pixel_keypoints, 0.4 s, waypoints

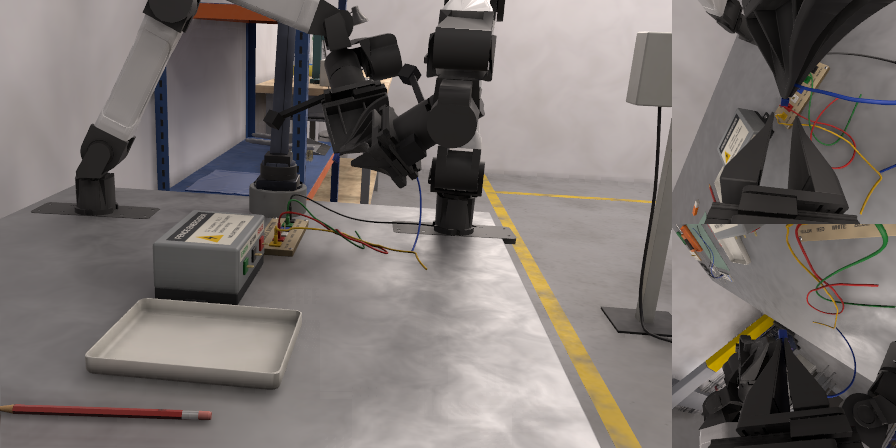R 2 -112 976, 19 76 -62, 14 60 78, 3. L 23 -100 943, -79 46 42, 61 64 46, 24. Camera 1168, 4 -96 -28

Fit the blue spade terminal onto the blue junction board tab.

R473289471488386505488394505 L593298484551418456526389469
